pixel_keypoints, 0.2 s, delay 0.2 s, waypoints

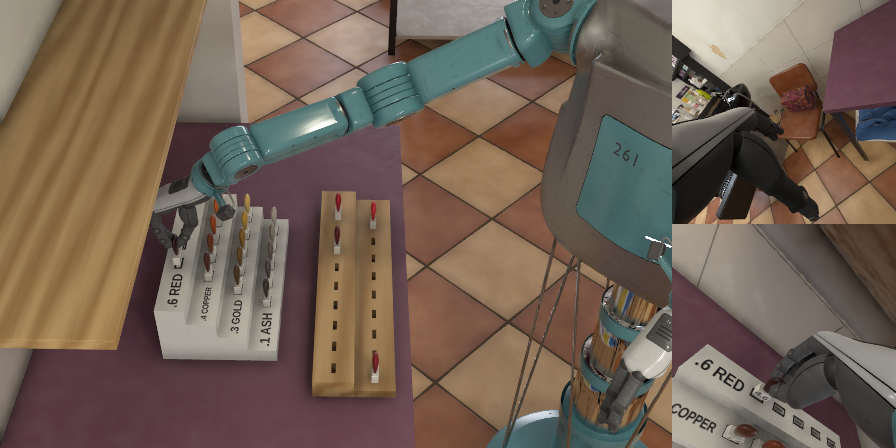R -276 25 1554, -7 72 69, -99 -14 4, 4, tips 15 37 124, 24 56 125, 6 57 125. L 395 225 1205, 0 74 67, 72 -47 51, 96, tips 15 12 123, 21 -106 124, 4 -106 125. Base. Camera 1247, 0 -74 -67

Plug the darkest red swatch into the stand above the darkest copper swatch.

R339454509347532509336530509t504520492i497489496m499492497 L815662500
